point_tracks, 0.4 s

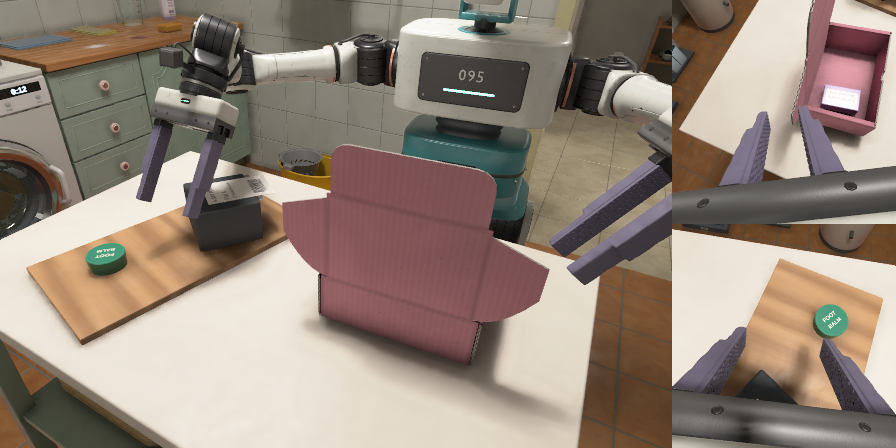R -258 -35 706, -29 96 1, -87 -27 41, 88. L 239 31 460, -65 64 41, 0 -54 84, 35. Base. Camera 469, 2 -85 -53
0: (189.6, 125.3, 0.704)
1: (193.5, 209.4, 0.684)
2: (142.7, 191.7, 0.728)
10: (690.3, 172.1, 0.411)
11: (562.9, 238.7, 0.483)
12: (586.9, 271.2, 0.437)
base: (0.000, 0.000, 0.000)

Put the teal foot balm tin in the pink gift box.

0: (136.1, 135.7, 0.703)
1: (135.9, 220.4, 0.682)
2: (90.4, 200.9, 0.729)
10: (690.4, 172.2, 0.411)
11: (563.0, 238.9, 0.483)
12: (587.0, 271.3, 0.437)
